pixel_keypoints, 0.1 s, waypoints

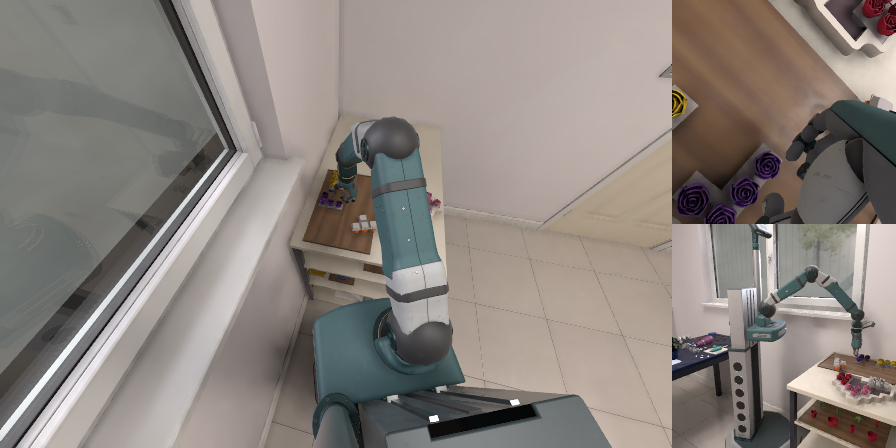R 8 -112 948, -59 34 73, 78 48 40, 23, tips 17 20 107, 17 73 108, 6 44 75. Base. Camera 805, 0 -56 -83

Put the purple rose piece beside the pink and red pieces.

R519440507496455504506465509t500501502i500500500m500500500 B500500500
